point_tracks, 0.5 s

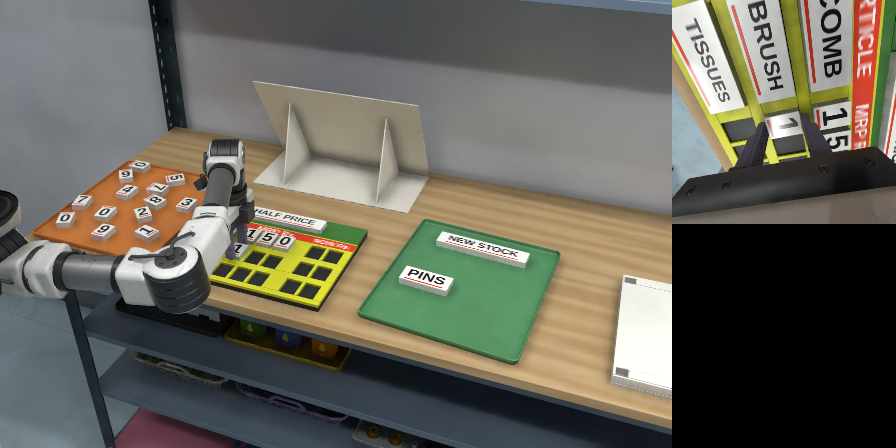R -216 49 1551, 1 83 55, 36 -52 77, 45. Base. Camera 1801, -1 -84 -55
0: (230.4, 198.5, 1.485)
1: (228.5, 253.8, 1.526)
2: (242.5, 237.5, 1.576)
base: (0.000, 0.000, 0.000)

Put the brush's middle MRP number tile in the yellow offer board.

0: (230.5, 199.0, 1.485)
1: (226.8, 256.1, 1.520)
2: (244.1, 236.1, 1.582)
